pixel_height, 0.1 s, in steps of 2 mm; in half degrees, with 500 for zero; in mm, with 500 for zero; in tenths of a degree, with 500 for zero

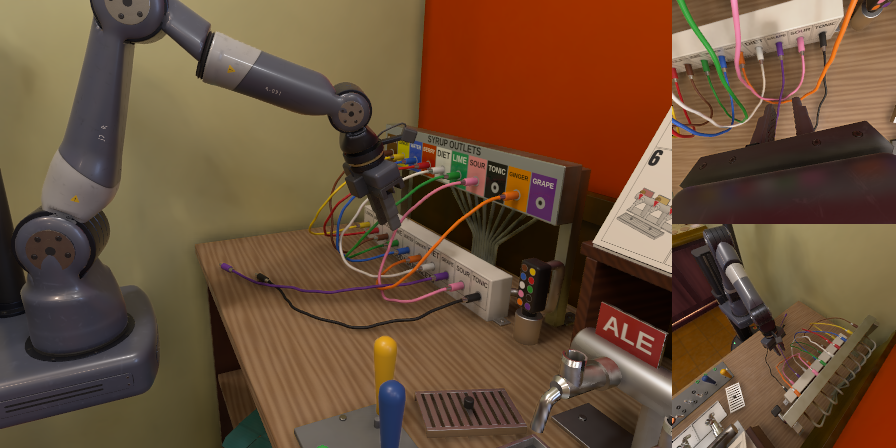R 97 275 833, 35 92 20, 49 0 -87, 26. Base. Camera 1335, 0 32 95, 100 0 0

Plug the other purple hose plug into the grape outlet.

R357220530502471498501 B500500500
